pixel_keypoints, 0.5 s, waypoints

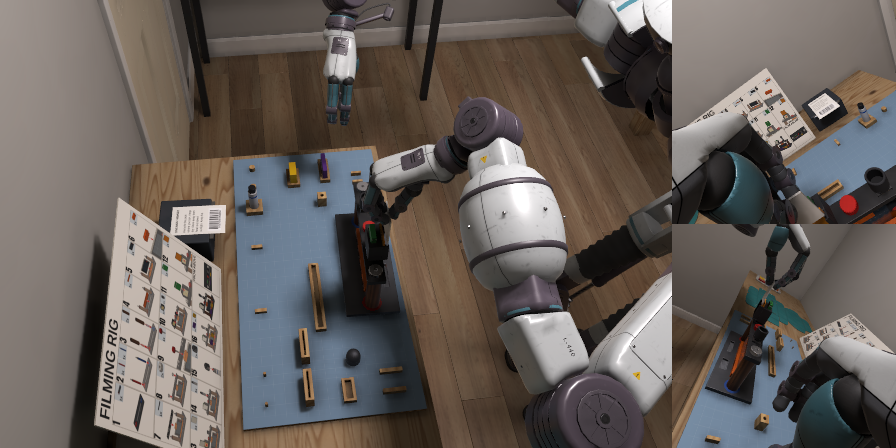R 10 -251 1429, -5 76 65, -16 64 -75, 35, tips 21 30 153, 34 86 154, 9 86 155. L 96 -24 1167, -10 62 78, 99 0 14, 0, tips 22 -49 153, 34 -67 154, 9 -66 155. Base. Camera 1167, 1 -61 -79

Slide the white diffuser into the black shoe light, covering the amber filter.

R507255500t500500500i500500500m500500500 L564414505557482505546482505t502484495i498507497m499509496 B500500500
